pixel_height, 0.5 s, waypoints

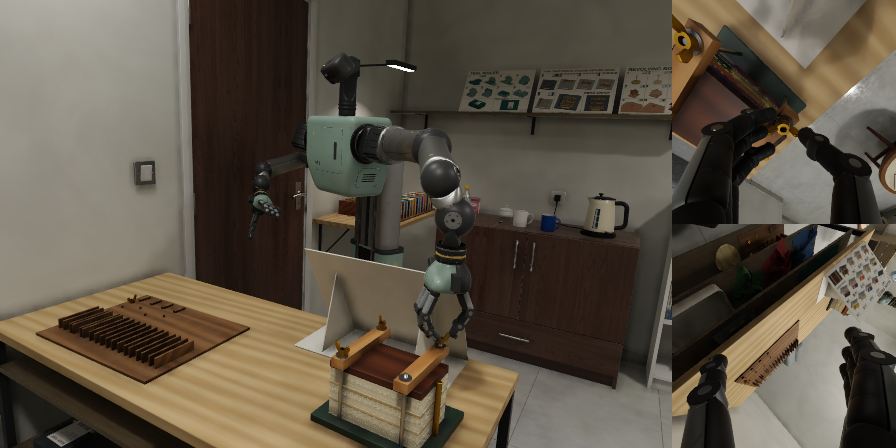R -274 391 1789, 14 56 -82, 62 -69 -37, 126, tips 0 -76 145, 23 74 147, 0 74 147, -23 74 147. L 230 401 898, -3 100 0, 100 3 9, 33, tips 0 25 145, 23 -17 145, 0 -26 147, -23 -16 145. Base. Camera 592, 1 21 98, 100 -4 0

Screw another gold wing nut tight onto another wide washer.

R260224201t500500500i500499500m500500500r500500500 L439332187500528495502t500501500i500498500m500499500r500498500 B500500500
